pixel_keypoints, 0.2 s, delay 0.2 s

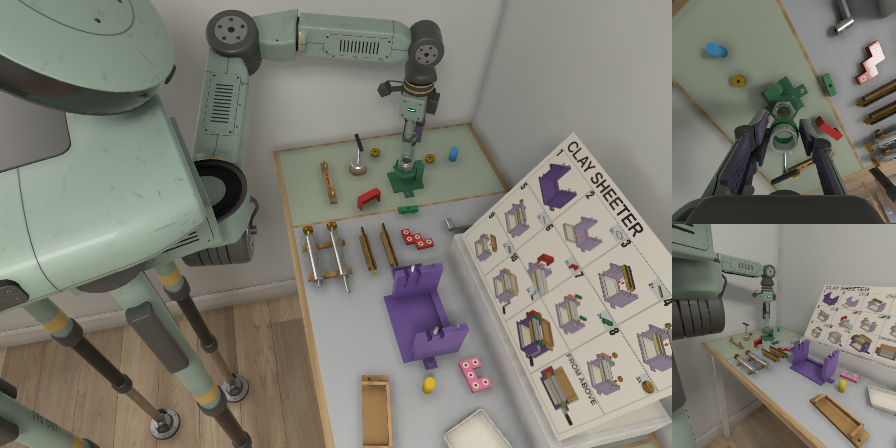R 173 -195 1089, 1 62 79, -35 74 -57, 39. Base. Camera 877, -1 -62 -79

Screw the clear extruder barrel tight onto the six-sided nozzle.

R579312500576366497568384504
